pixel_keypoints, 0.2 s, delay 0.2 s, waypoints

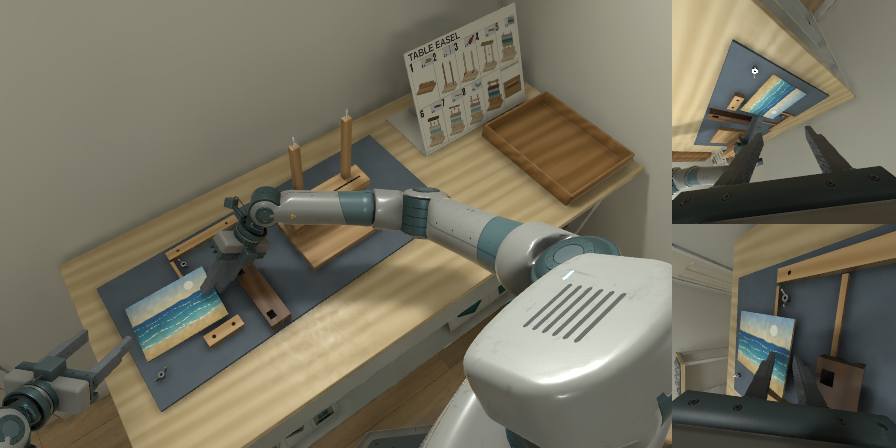R -290 150 1142, -55 72 42, 64 3 77, 32. L -434 220 901, 13 -29 95, -99 -12 10, 77. Base. Camera 1061, -1 -57 -82

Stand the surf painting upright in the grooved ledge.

R398543498365597498383593498 L226730500 B500500501
